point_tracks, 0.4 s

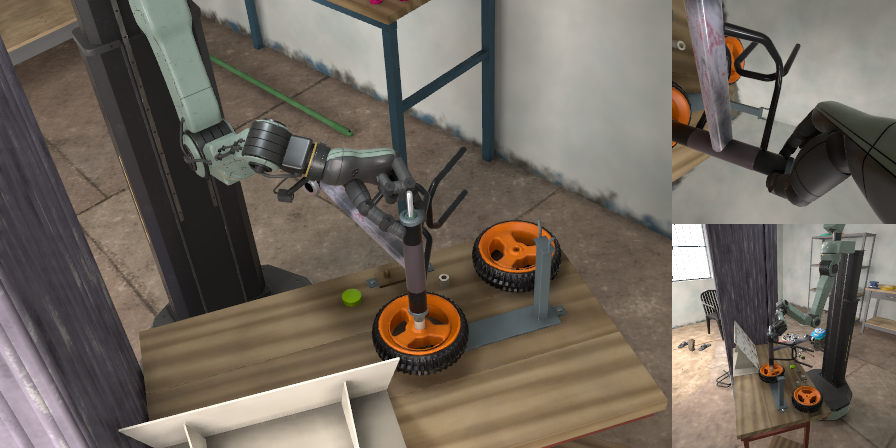R 119 -7 1407, 61 75 -24, 77 -49 42, 13, tips 23 34 148, 21 78 150, 8 54 76, -14 51 68. Base. Camera 1959, -12 -75 -66
0: (362.3, 165.0, 1.436)
1: (400.3, 223.7, 1.400)
2: (415.1, 213.9, 1.414)
3: (0.023, 0.034, 0.148)
4: (0.021, 0.078, 0.150)
5: (0.008, 0.054, 0.076)
6: (-0.014, 0.051, 0.068)
base: (0.000, 0.000, 0.000)

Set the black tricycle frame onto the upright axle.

0: (362.1, 134.1, 1.401)
1: (400.3, 193.5, 1.365)
2: (410.0, 188.0, 1.373)
3: (0.022, 0.058, 0.140)
4: (0.024, 0.054, 0.141)
